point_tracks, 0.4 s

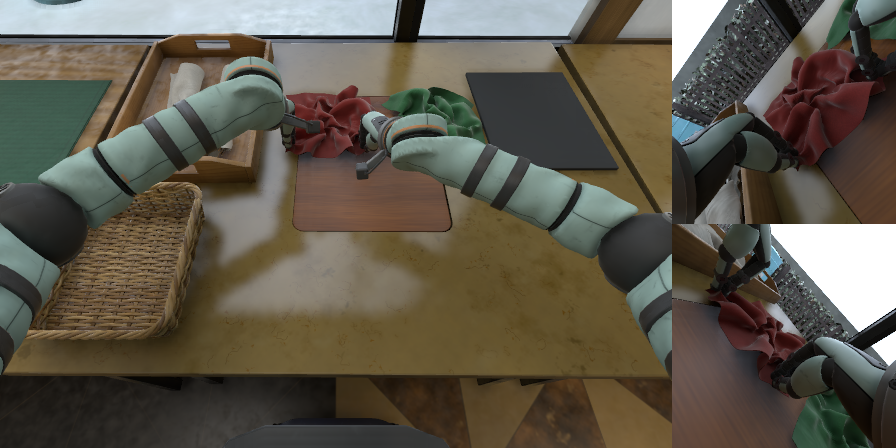R 61 -154 651, -9 25 96, -28 -93 22, 0, tips 12 38 103, 19 44 106, 3 41 105. L -92 -162 640, 0 52 85, -5 85 -52, 0, tips 13 -33 106, 19 -41 105, 5 -39 106. Base. Head 0 43. Camera 486, 0 -52 -85
0: (379.1, 109.4, 0.536)
1: (367.4, 149.4, 0.649)
2: (364.3, 140.5, 0.654)
3: (0.012, 0.038, 0.103)
4: (0.019, 0.044, 0.106)
5: (0.003, 0.041, 0.105)
10: (278.9, 85.3, 0.537)
11: (287.1, 143.3, 0.634)
12: (288.4, 135.8, 0.645)
13: (0.013, -0.033, 0.106)
14: (0.019, -0.041, 0.105)
15: (0.005, -0.039, 0.106)
base: (0.000, 0.000, 0.000)
head: (0.000, 0.752)

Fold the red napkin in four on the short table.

0: (378.5, 111.4, 0.540)
1: (366.9, 150.8, 0.654)
2: (363.9, 141.9, 0.658)
3: (0.014, 0.048, 0.099)
4: (0.017, 0.035, 0.102)
5: (0.004, 0.036, 0.103)
10: (279.0, 85.4, 0.538)
11: (287.2, 143.4, 0.635)
12: (288.5, 136.0, 0.645)
13: (0.014, -0.051, 0.099)
14: (0.017, -0.032, 0.101)
15: (0.003, -0.033, 0.102)
